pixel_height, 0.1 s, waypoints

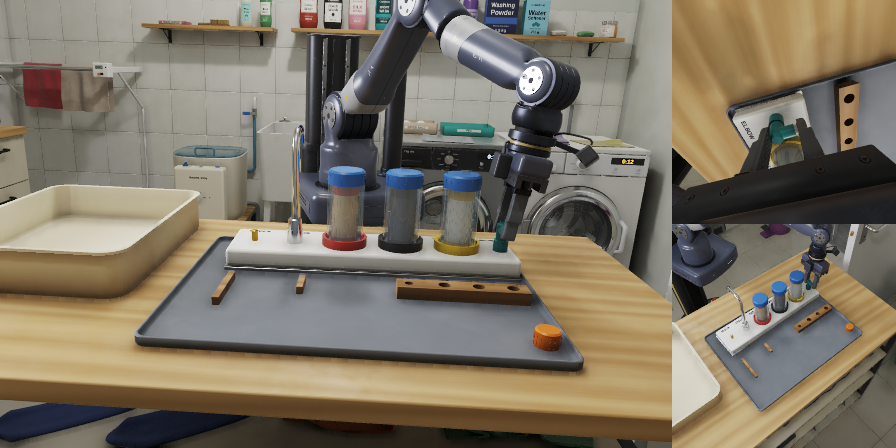R 273 240 828, -17 99 -1, -3 -2 -100, 36. Camera 318, 1 28 96, 100 -3 0

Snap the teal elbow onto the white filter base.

R504226082500500500490
